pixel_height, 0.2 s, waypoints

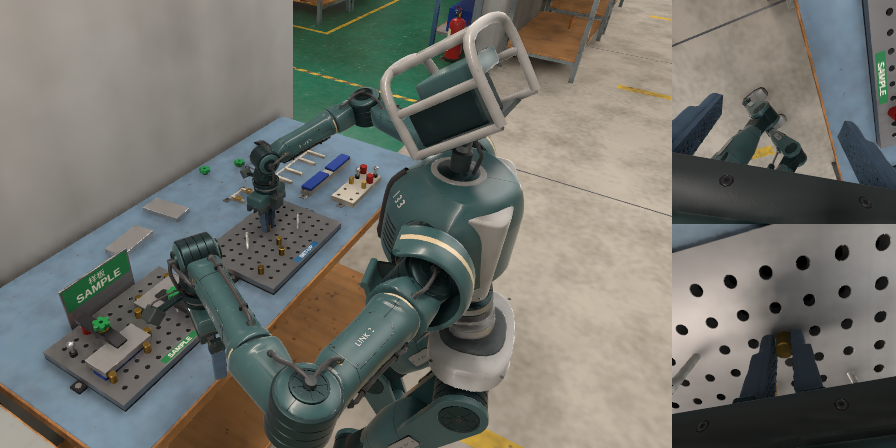R -146 902 1190, 1 100 0, 51 0 86, 15. L -187 746 629, 0 100 0, -46 0 89, 110. Base. Camera 941, 3 60 80, 100 -5 0

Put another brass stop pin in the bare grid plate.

R267223045500500500512 L209346194500500500500 B500500500
